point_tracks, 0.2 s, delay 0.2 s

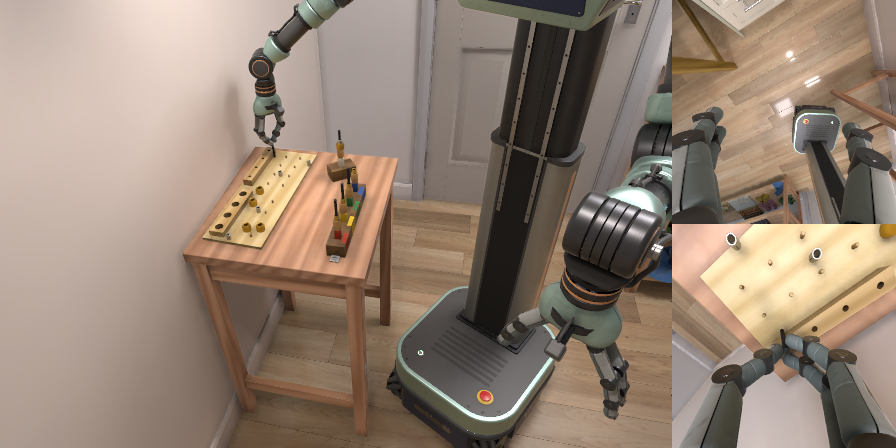R -198 -262 1525, 2 78 62, -76 42 -49, 0, tips 0 -8 146, 12 10 147, -12 6 146. L 290 188 651, 6 76 65, -72 -42 56, 126, tips 0 75 145, 12 -74 147, -12 -74 147. Base. Camera 850, -6 -76 -65
0: (266.0, 101.1, 1.450)
1: (273.0, 136.5, 1.530)
2: (267.6, 138.7, 1.520)
3: (0.000, -0.008, 0.146)
4: (0.012, 0.010, 0.147)
5: (-0.012, 0.006, 0.146)
10: (580.3, 306.8, 0.574)
11: (505.9, 336.2, 0.692)
12: (614.2, 400.7, 0.611)
13: (0.000, 0.075, 0.145)
14: (0.012, -0.074, 0.147)
15: (-0.012, -0.074, 0.147)
base: (0.000, 0.000, 0.000)

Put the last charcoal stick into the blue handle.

0: (265.3, 98.0, 1.445)
1: (272.3, 133.8, 1.525)
2: (266.9, 135.9, 1.515)
3: (0.000, -0.007, 0.145)
4: (0.012, 0.008, 0.146)
10: (580.3, 306.9, 0.574)
11: (505.9, 336.2, 0.692)
12: (614.1, 400.9, 0.611)
